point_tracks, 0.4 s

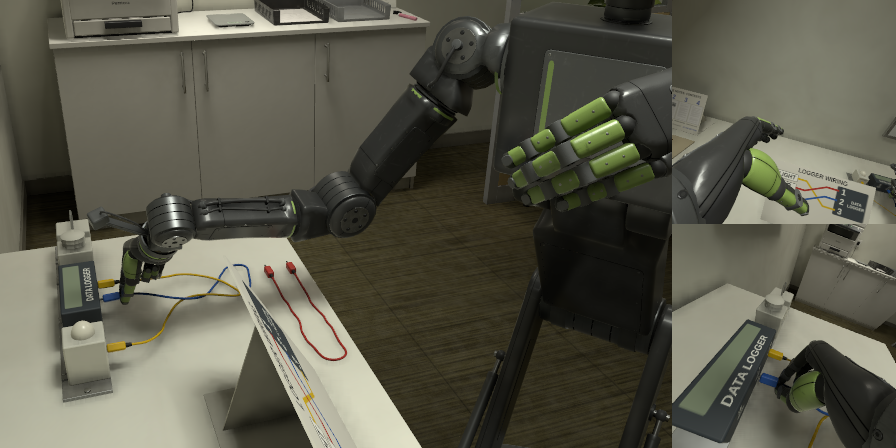R -359 120 1255, -34 88 32, -29 -43 85, 0, tips 14 40 123, 17 52 125, 6 44 69, -10 40 61, -21 40 55. L 182 -58 630, -67 39 63, 62 -18 76, 96, tips 15 12 123, 21 -106 124, 4 -106 125, -13 -107 122, -28 -104 102. Base. Camera 719, 2 -89 -45
0: (142.0, 231.7, 1.217)
1: (124.0, 296.7, 1.247)
2: (123.5, 290.7, 1.264)
3: (0.014, 0.040, 0.123)
4: (0.017, 0.052, 0.125)
5: (0.006, 0.044, 0.069)
6: (-0.010, 0.040, 0.061)
7: (-0.021, 0.040, 0.055)
10: (684.2, 82.6, 0.554)
11: (573.4, 147.3, 0.674)
12: (518.9, 162.8, 0.586)
13: (0.015, 0.012, 0.123)
14: (0.021, -0.106, 0.124)
15: (0.004, -0.106, 0.125)
16: (-0.013, -0.107, 0.122)
17: (-0.028, -0.104, 0.102)
base: (0.000, 0.000, 0.000)

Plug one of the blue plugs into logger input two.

0: (135.0, 232.6, 1.209)
1: (115.0, 298.2, 1.236)
2: (114.3, 292.3, 1.253)
3: (0.017, 0.058, 0.115)
4: (0.020, 0.032, 0.116)
5: (0.006, 0.044, 0.065)
6: (-0.010, 0.041, 0.057)
7: (-0.021, 0.040, 0.053)
10: (685.8, 82.7, 0.554)
11: (574.6, 147.3, 0.674)
12: (520.3, 162.7, 0.585)
base: (0.000, 0.000, -0.001)
